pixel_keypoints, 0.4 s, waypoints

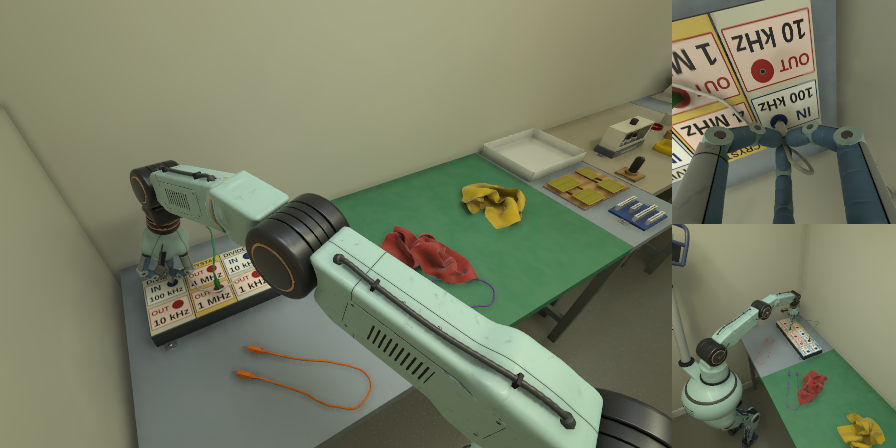R -380 112 769, -25 73 63, -93 -35 4, 7, tips 0 -11 132, 10 5 132, -11 6 132. Base. Camera 671, 1 -75 -66

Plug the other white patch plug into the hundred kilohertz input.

R329518491336573497329568496t500509494i487493490m513493490 B500500500
